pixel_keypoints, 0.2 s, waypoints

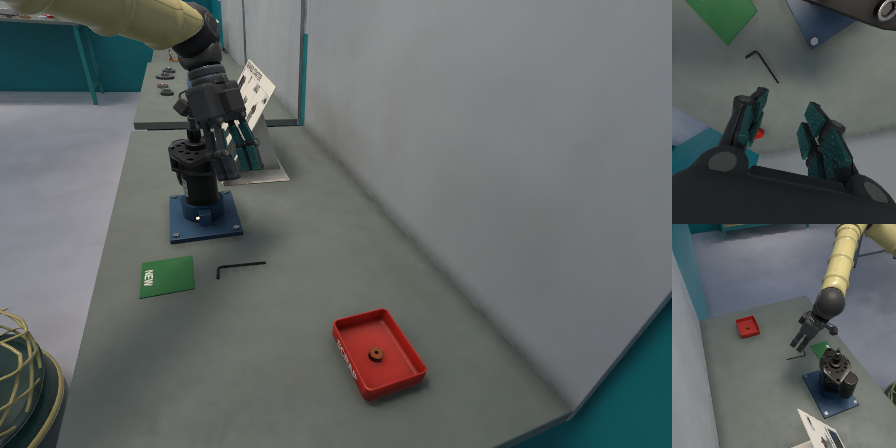R -182 -109 663, 25 91 33, 50 -41 76, 50. Base. Camera 464, 9 -84 -53

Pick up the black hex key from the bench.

R369350486392453494410430503 B500500500
